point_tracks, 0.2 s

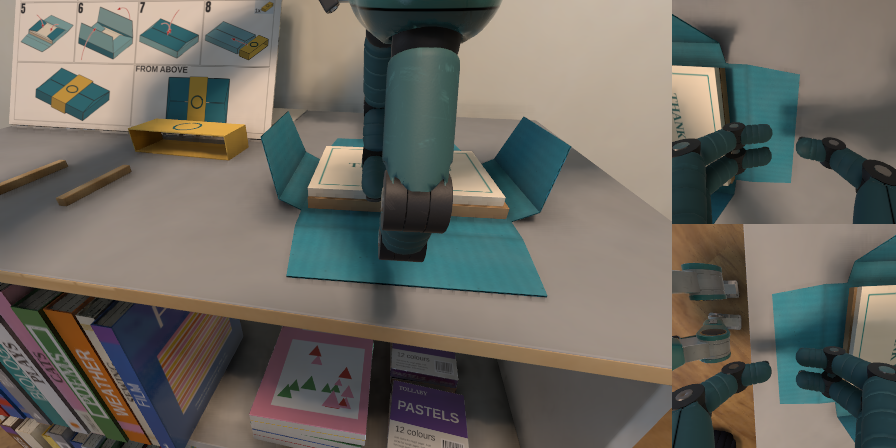R 32 -5 178, 1 81 59, 11 -59 80, 20, tips 0 -20 129, 12 18 131, -12 18 131. L 59 -146 408, -1 90 43, 12 -43 90, 20, tips 0 19 130, 12 -18 131, -12 -18 130. Base. Head 11 32. Camera 190, 0 -85 -52
0: (427.9, -82.2, 0.107)
1: (395.1, 237.7, 0.162)
2: (392.3, 195.7, 0.194)
3: (0.000, -0.020, 0.129)
4: (0.012, 0.018, 0.131)
5: (-0.012, 0.018, 0.131)
10: (389.8, -7.5, 0.356)
11: (381.5, 105.9, 0.426)
12: (381.9, 109.3, 0.390)
13: (0.000, 0.019, 0.130)
14: (0.012, -0.018, 0.131)
15: (-0.012, -0.018, 0.130)
base: (0.000, 0.000, 0.000)
head: (0.192, 0.553)

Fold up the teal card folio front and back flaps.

0: (444.9, -19.2, 0.114)
1: (407.8, 266.8, 0.169)
2: (403.0, 221.5, 0.202)
10: (397.1, 11.0, 0.366)
11: (387.7, 118.6, 0.436)
12: (388.7, 123.2, 0.400)
14: (0.012, -0.019, 0.130)
